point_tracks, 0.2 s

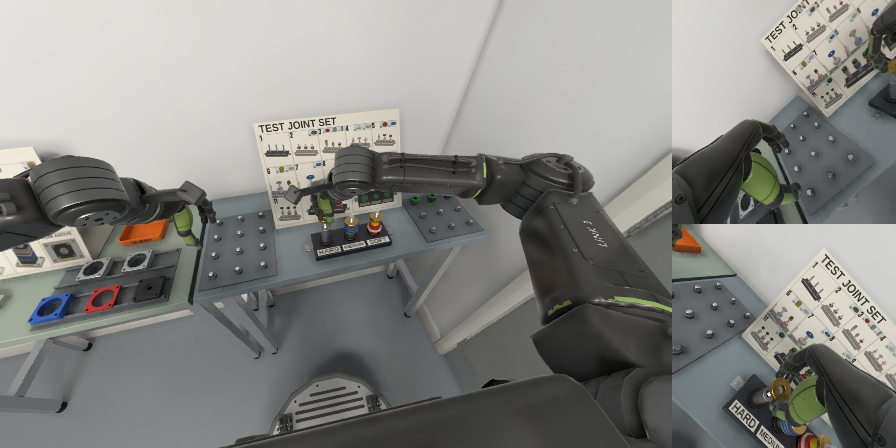R -30 -20 567, 0 67 75, -44 -67 60, 28, tips 15 23 124, 24 66 126, 6 67 125, -10 42 56, -22 42 51. L -281 14 472, 0 66 75, 9 75 -66, 53, tips 15 -13 124, 24 -81 126, 6 -81 125, -10 -40 66, -21 -39 59. Base. Head -10 48. Camera 1330, 0 -67 -75
0: (321.0, 176.0, 0.477)
1: (327.3, 221.3, 0.553)
2: (319.5, 209.0, 0.581)
3: (0.015, 0.023, 0.124)
4: (0.024, 0.066, 0.126)
5: (0.006, 0.067, 0.125)
6: (-0.010, 0.042, 0.056)
7: (-0.022, 0.042, 0.051)
10: (170.1, 184.7, 0.382)
11: (196.3, 243.7, 0.448)
12: (206.7, 217.0, 0.496)
13: (0.015, -0.013, 0.124)
14: (0.024, -0.081, 0.126)
15: (0.006, -0.081, 0.125)
16: (-0.010, -0.040, 0.066)
17: (-0.021, -0.039, 0.059)
base: (0.000, 0.000, 0.000)
head: (-0.174, 0.839)

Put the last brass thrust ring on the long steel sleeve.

0: (321.2, 177.0, 0.478)
1: (326.2, 220.0, 0.558)
2: (320.8, 211.6, 0.578)
3: (0.016, 0.039, 0.121)
4: (0.022, 0.056, 0.123)
5: (0.006, 0.060, 0.122)
10: (170.3, 184.6, 0.382)
11: (196.5, 243.7, 0.448)
12: (206.8, 216.9, 0.496)
